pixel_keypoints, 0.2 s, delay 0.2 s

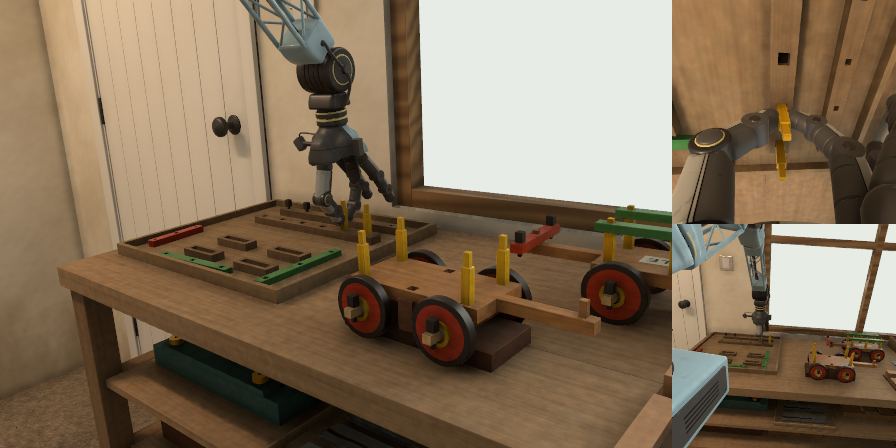R 15 -23 1238, 12 94 32, 66 -32 68, 5, tips 0 -16 175, 30 112 167, 0 12 178, -30 112 167. Camera 1181, -6 -96 -26

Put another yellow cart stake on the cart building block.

R499390499504479501510475497t500525487i500487508m500461475r500487508
